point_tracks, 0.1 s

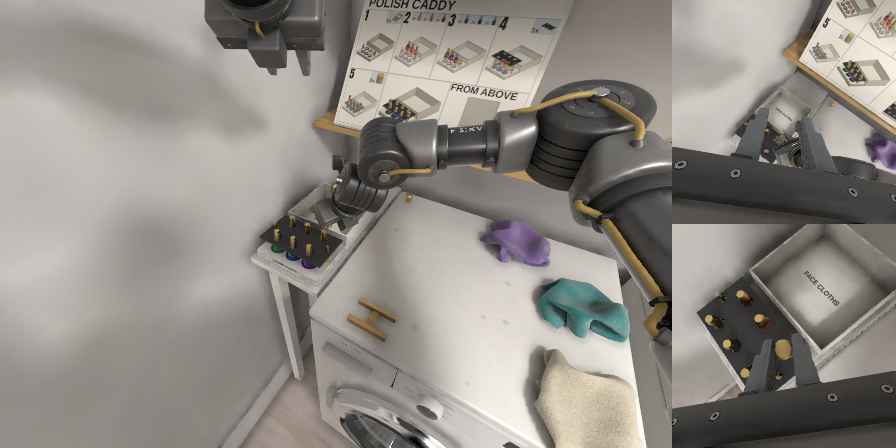R -18 -11 666, -29 24 92, 87 -34 36, 19. L -64 -216 380, 4 -4 100, 100 4 -4, 35. Base. Head -3 41. Camera 557, 0 -75 -66
0: (343.9, 202.9, 0.555)
1: (320.3, 221.3, 0.659)
2: (334.6, 215.8, 0.673)
10: (260.9, -5.1, 0.260)
11: (307.8, 63.5, 0.379)
12: (267.4, 62.6, 0.381)
base: (0.000, 0.000, 0.000)
head: (-0.052, 0.720)

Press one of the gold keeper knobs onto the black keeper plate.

0: (323.8, 197.6, 0.566)
1: (303.3, 217.4, 0.668)
2: (313.8, 212.9, 0.680)
10: (260.7, -5.3, 0.260)
11: (307.7, 63.4, 0.379)
12: (267.3, 62.5, 0.381)
head: (-0.051, 0.719)
